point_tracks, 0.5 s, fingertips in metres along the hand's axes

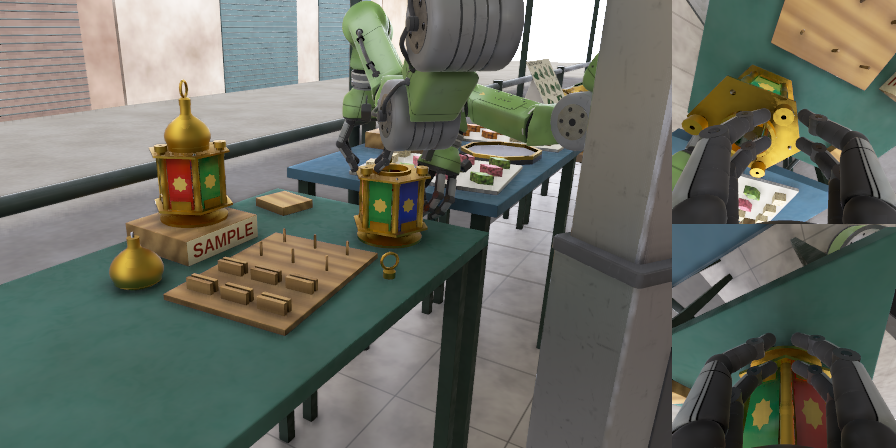R 191 -30 1214, -32 94 12, 55 29 -78, 16, tips 19 -16 146, 18 16 147, -18 17 146, -18 -16 146. L 61 -123 1102, 1 89 45, -100 -3 9, 30, tips 19 23 147, 18 -23 147, -18 -23 147, -18 23 146. Base. Camera 422, 0 -94 -34
0: (440.8, 156.7, 1.200)
1: (416.7, 207.0, 1.228)
2: (427.9, 211.4, 1.200)
3 thumb: (0.019, -0.016, 0.146)
4 index: (0.018, 0.016, 0.147)
5 middle: (-0.018, 0.017, 0.146)
6 ring: (-0.018, -0.016, 0.146)
10: (366.2, 101.1, 1.048)
11: (353.2, 160.7, 1.105)
12: (378.1, 161.2, 1.100)
13 thumb: (0.019, 0.023, 0.147)
14 index: (0.018, -0.023, 0.147)
15 middle: (-0.018, -0.023, 0.147)
16 ring: (-0.018, 0.023, 0.146)
base: (0.000, 0.000, 0.000)

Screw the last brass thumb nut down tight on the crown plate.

0: (440.7, 159.8, 1.200)
1: (417.1, 210.1, 1.229)
2: (428.2, 214.6, 1.201)
5 middle: (-0.018, 0.022, 0.149)
6 ring: (-0.018, -0.017, 0.147)
10: (364.9, 101.5, 1.049)
11: (351.5, 164.9, 1.076)
12: (363.3, 159.7, 1.116)
15 middle: (-0.018, -0.022, 0.146)
